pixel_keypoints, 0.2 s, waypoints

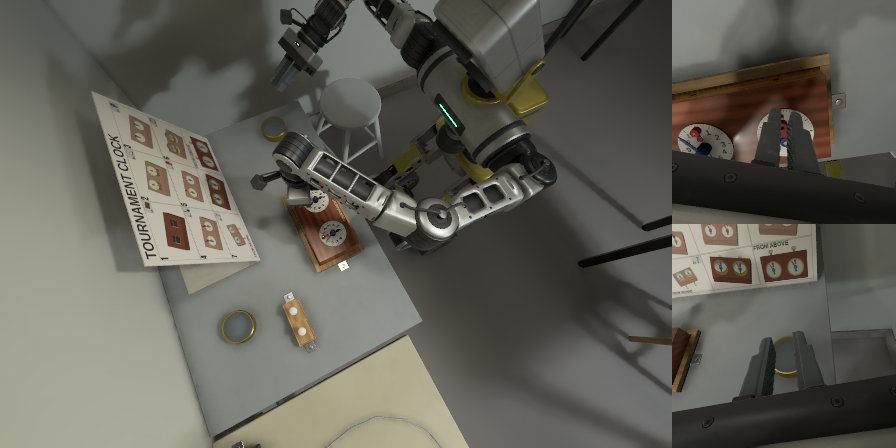R -154 -372 793, -66 65 36, -60 -75 26, 19. L -84 -63 757, -2 33 94, -5 -94 33, 8. Base. Camera 1578, 2 -34 -94

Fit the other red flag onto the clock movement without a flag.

R470231501446297501437283500 L462428509466458506466468509 B500500500
